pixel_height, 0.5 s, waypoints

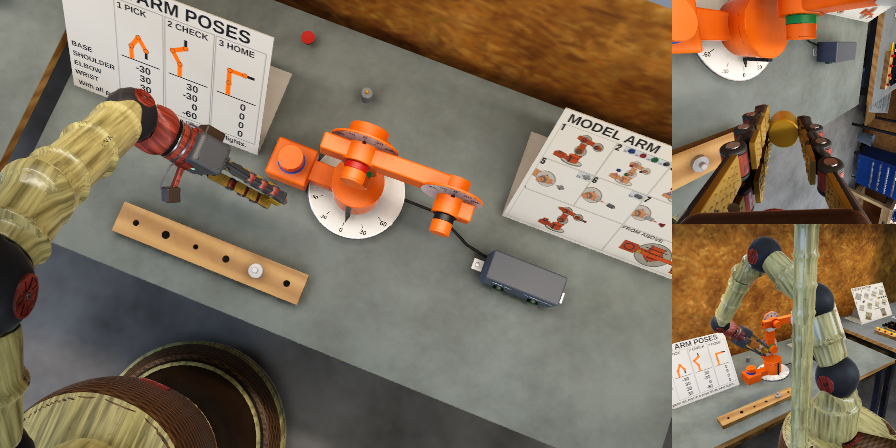R -115 1186 256, 70 66 -29, 62 -75 -22, 26. Base. Camera 1417, 0 99 17, 100 0 0

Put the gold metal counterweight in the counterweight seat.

R266136302481496435490 B500500500
